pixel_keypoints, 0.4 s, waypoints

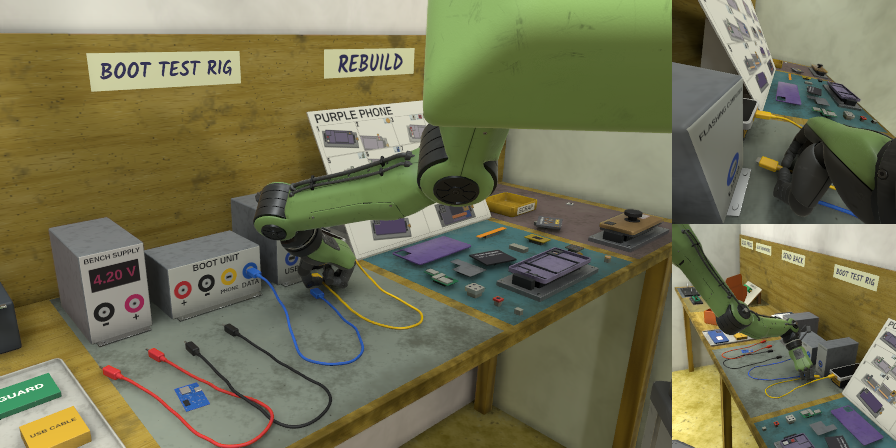R -22 111 1002, -14 78 60, 91 -13 38, 0, tips 18 37 106, 19 52 107, 6 45 66, -10 41 59. Base. Camera 426, 0 -95 -32

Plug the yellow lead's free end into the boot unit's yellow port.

R493472450477555458488551459t500503499i500498499m500500500r500501499
